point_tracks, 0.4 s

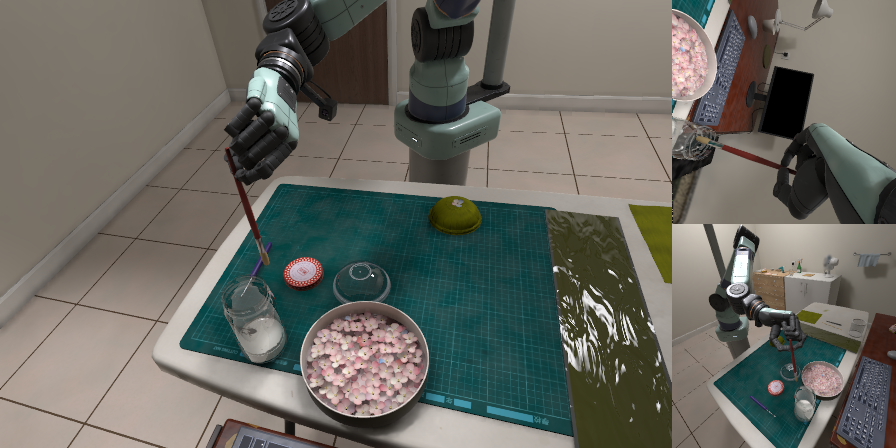R -126 -55 491, -67 75 -4, 52 43 -74, 0, tips 18 36 106, 19 53 108, 7 45 63, -10 43 57, -22 41 51. Camera 562, -10 -74 -66
0: (297.3, 104.0, 0.496)
1: (227.7, 174.7, 0.499)
2: (233.1, 180.4, 0.484)
3: (0.018, 0.036, 0.106)
4: (0.019, 0.053, 0.108)
5: (0.007, 0.045, 0.063)
6: (-0.010, 0.043, 0.057)
7: (-0.022, 0.041, 0.051)

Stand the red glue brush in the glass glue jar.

0: (283.0, 136.5, 0.482)
1: (196.4, 196.3, 0.453)
2: (204.6, 203.7, 0.440)
3: (0.019, 0.044, 0.103)
4: (0.021, 0.045, 0.104)
6: (-0.010, 0.043, 0.056)
